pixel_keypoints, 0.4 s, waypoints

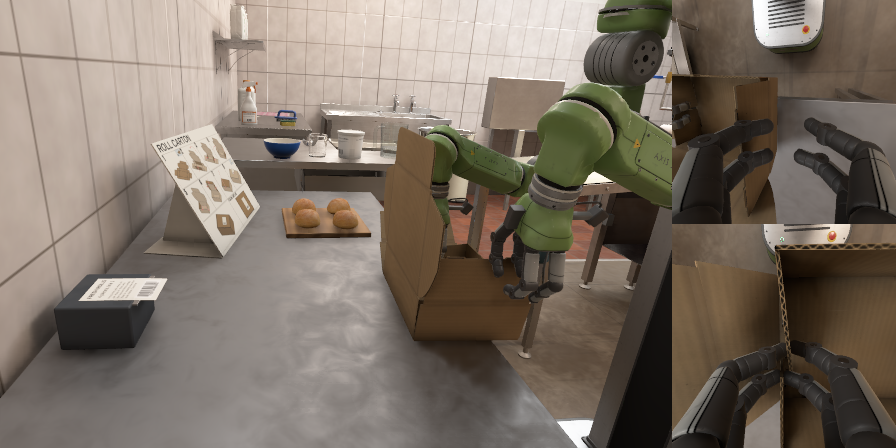R 205 78 978, -6 94 33, 11 33 -94, 0, tips 17 -1 142, 18 12 146, -18 4 142, -18 -9 145. L 271 88 648, -7 81 58, 8 58 -81, 32, tips 18 29 144, 18 -19 138, -18 -19 138, -18 19 138. Base. Camera 404, 5 -94 -33

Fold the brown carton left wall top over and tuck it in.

R594479503586551503589556503t501513492i500484494m500487494r500513494 L677467613675594541648547604t500512498i500462505m500478505r500522505 B500500500
